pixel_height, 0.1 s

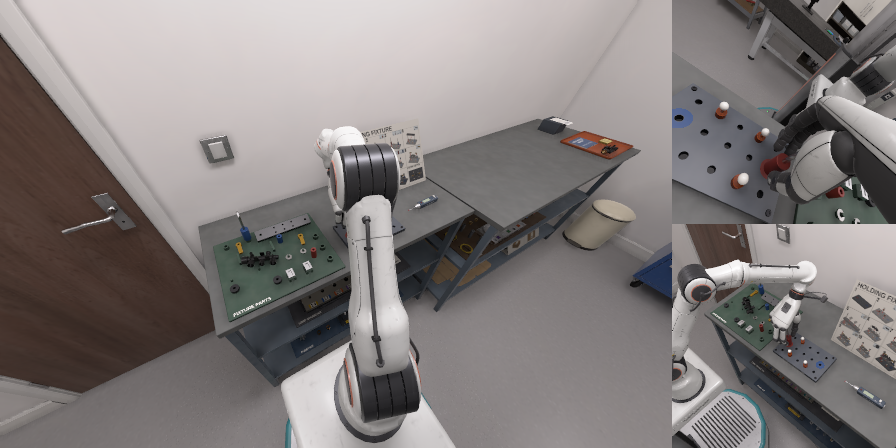R 56 588 589, -1 100 0, 45 0 -89, 33, tips 21 40 177, 34 95 179, 9 93 177, -14 57 84, -31 58 75. Base. Head -28 45. Camera 658, 0 70 71, 100 0 0

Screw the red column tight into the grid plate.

R350224071500450499498t499501500i500498500m500499501r500501503l501498508 B500500500 E500500
